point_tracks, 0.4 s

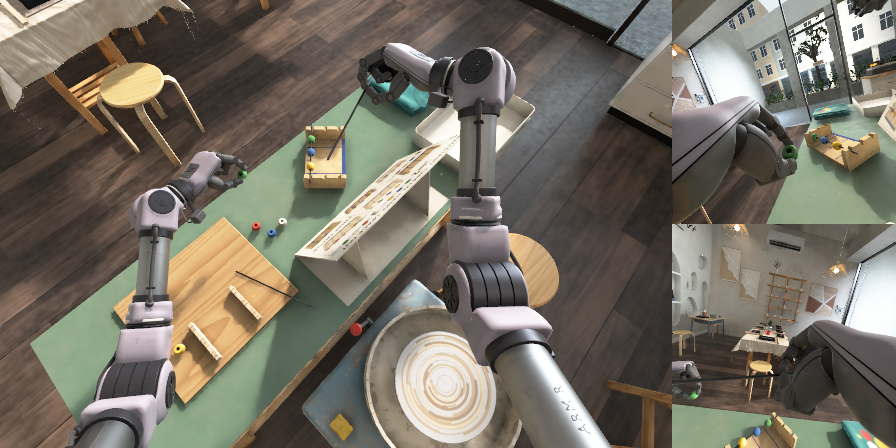R 54 -260 623, -66 23 71, -44 -89 -12, 0, tips 15 38 108, 21 50 110, 5 44 67, -12 41 60, -27 39 54. L -236 -124 789, 52 -3 85, -17 97 14, 8, tips 14 -29 124, 22 -59 125, 5 -45 63, -12 -42 56, -28 -40 51. Base. Head 0 65. Camera 806, 0 -43 -90
0: (415.0, 49.8, 0.538)
1: (365.1, 93.0, 0.625)
2: (360.6, 83.2, 0.622)
3: (0.015, 0.038, 0.108)
4: (0.021, 0.050, 0.110)
5: (0.005, 0.044, 0.067)
6: (-0.012, 0.041, 0.060)
7: (-0.027, 0.039, 0.054)
10: (194.6, 166.1, 0.687)
11: (237.7, 177.6, 0.791)
12: (239.2, 166.3, 0.787)
13: (0.014, -0.029, 0.124)
14: (0.022, -0.059, 0.125)
15: (0.005, -0.045, 0.063)
16: (-0.012, -0.042, 0.056)
17: (-0.028, -0.040, 0.051)
base: (0.000, 0.000, 0.000)
head: (0.000, 1.128)

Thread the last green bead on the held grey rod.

0: (415.1, 49.8, 0.538)
1: (365.2, 93.0, 0.625)
2: (360.7, 83.2, 0.622)
3: (0.018, 0.042, 0.107)
4: (0.021, 0.046, 0.107)
6: (-0.011, 0.041, 0.060)
10: (214.7, 174.4, 0.642)
11: (262.3, 172.3, 0.735)
12: (263.1, 163.9, 0.727)
13: (0.017, -0.040, 0.121)
14: (0.021, -0.049, 0.122)
17: (-0.027, -0.040, 0.051)
